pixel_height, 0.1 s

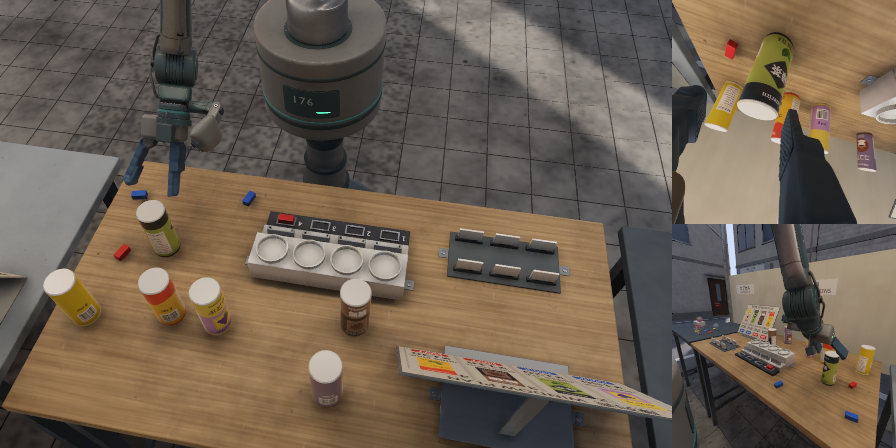R -350 856 703, -11 72 -68, 99 0 -17, 78. Base. Camera 1017, -1 81 58, 100 1 0

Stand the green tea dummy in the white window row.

R169195151499500499500 B500500500
